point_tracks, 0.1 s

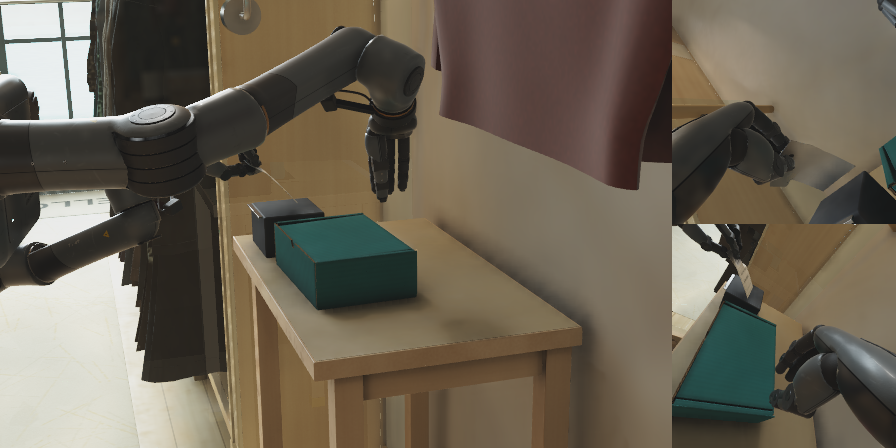R 69 -55 1474, 2 95 32, 5 -32 95, 22, tips 16 28 124, 25 66 125, 6 66 125, -14 66 121. L -149 -103 1704, 71 25 66, -41 91 10, 0, tips 17 -41 123, 24 -53 124, 6 -55 124, -13 -49 120. Base. Camera 511, -3 -96 -26
0: (380.1, 107.5, 1.436)
1: (380.8, 190.4, 1.454)
2: (380.8, 182.5, 1.494)
3: (0.016, 0.028, 0.124)
4: (0.025, 0.066, 0.125)
5: (0.006, 0.066, 0.125)
6: (-0.014, 0.066, 0.121)
10: (193.0, 142.4, 1.625)
11: (246.5, 168.8, 1.705)
12: (251.1, 158.3, 1.703)
13: (0.017, -0.041, 0.123)
14: (0.024, -0.053, 0.124)
15: (0.006, -0.055, 0.124)
16: (-0.013, -0.049, 0.120)
base: (0.000, 0.000, 0.000)

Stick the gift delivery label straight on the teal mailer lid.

0: (380.5, 107.6, 1.436)
1: (381.2, 190.4, 1.454)
2: (381.2, 182.5, 1.494)
3: (0.016, 0.027, 0.124)
10: (210.2, 148.7, 1.591)
11: (264.6, 171.5, 1.672)
12: (268.8, 160.6, 1.670)
13: (0.018, -0.051, 0.120)
14: (0.023, -0.048, 0.122)
15: (0.006, -0.052, 0.123)
